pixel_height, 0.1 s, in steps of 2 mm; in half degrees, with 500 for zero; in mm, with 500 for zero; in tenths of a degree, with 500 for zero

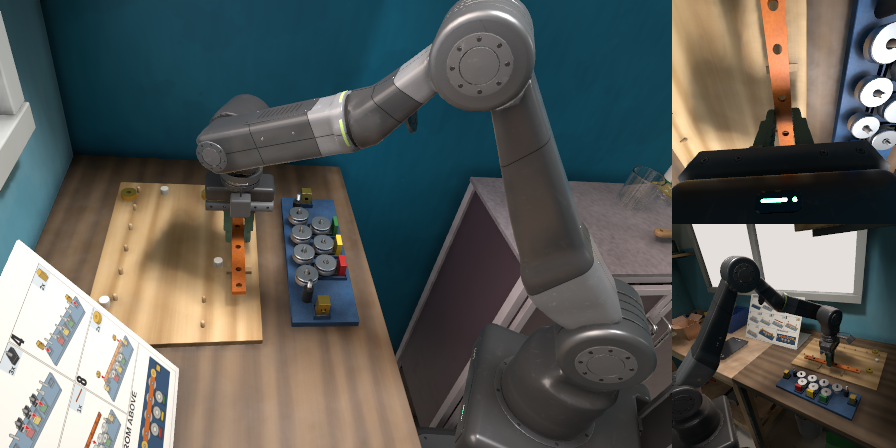R -77 602 648, 0 100 0, 99 0 17, 21. Base. Camera 1509, 11 64 76, 99 -17 0

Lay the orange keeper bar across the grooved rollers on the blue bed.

R246220469499501501479 B500500500
